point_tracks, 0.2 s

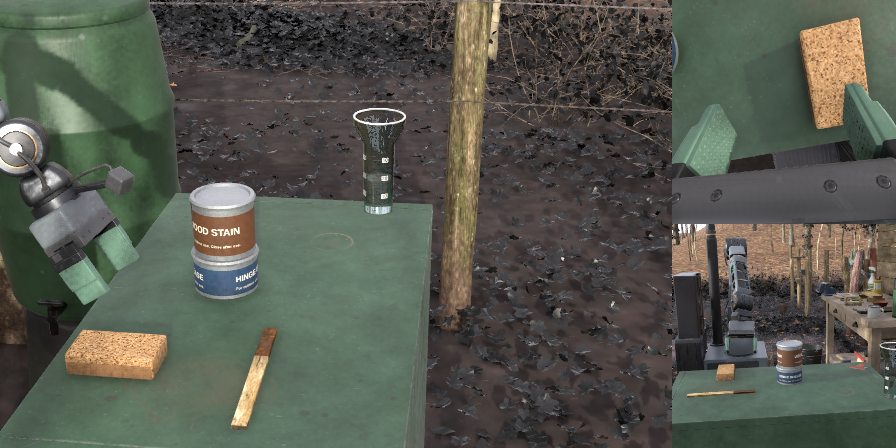R -287 61 1273, 52 83 22, -18 36 -92, 91. Camera 1561, 0 -92 -40
0: (51.5, 192.5, 1.247)
1: (123.1, 254.7, 1.324)
2: (89.2, 290.5, 1.223)

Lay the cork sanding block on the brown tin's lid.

0: (45.3, 191.8, 1.243)
1: (122.0, 254.2, 1.314)
2: (87.6, 285.5, 1.210)
